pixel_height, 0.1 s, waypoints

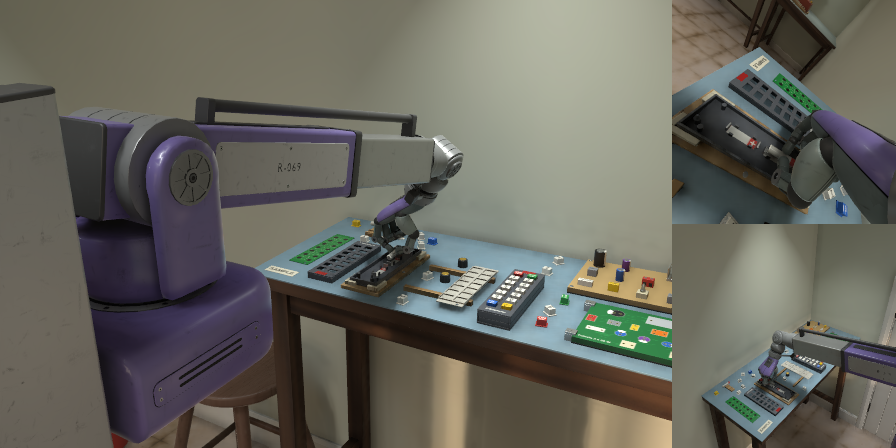R 106 536 1296, 9 99 -6, -79 11 60, 0, tips 18 38 104, 19 56 103, 7 33 70, -8 29 64, -17 31 56. Base. Camera 559, -1 34 94, 100 3 0

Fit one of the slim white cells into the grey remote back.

R395257017498498501500t500507496i501495497m500499501r500500500l501500501 B500500500
